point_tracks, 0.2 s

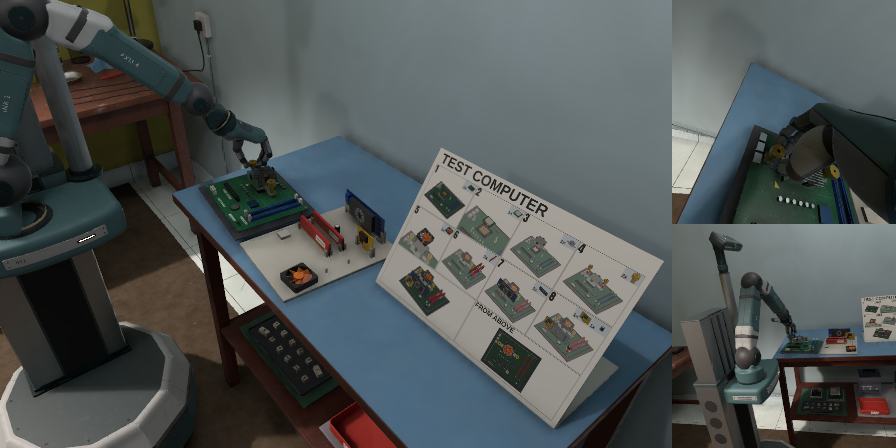R -215 -160 1346, -4 71 71, 97 -15 21, 16, tips 12 31 124, 23 64 125, 4 60 124. Base. Camera 735, 0 -81 -59
0: (248.2, 121.7, 1.261)
1: (244.7, 161.9, 1.342)
2: (258.8, 160.1, 1.350)
3: (0.012, 0.031, 0.124)
4: (0.023, 0.064, 0.125)
5: (0.004, 0.060, 0.124)
base: (0.000, 0.000, 0.000)

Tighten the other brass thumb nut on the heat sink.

0: (248.2, 121.6, 1.262)
1: (243.9, 161.8, 1.342)
2: (259.5, 159.8, 1.350)
3: (0.013, 0.029, 0.124)
4: (0.022, 0.065, 0.125)
5: (0.004, 0.062, 0.124)
